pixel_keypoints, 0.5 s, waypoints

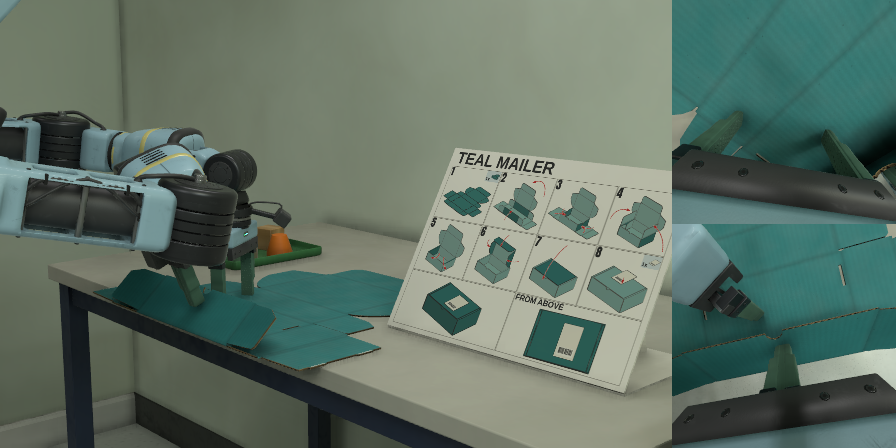R -218 112 1633, 30 86 40, 65 13 -75, 0. L -169 120 1763, 1 98 18, -29 18 -94, 109. Base. Camera 1235, -1 -98 -18

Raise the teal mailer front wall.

R331520434351628433359633433 L396511501382632500412601503 B500500500
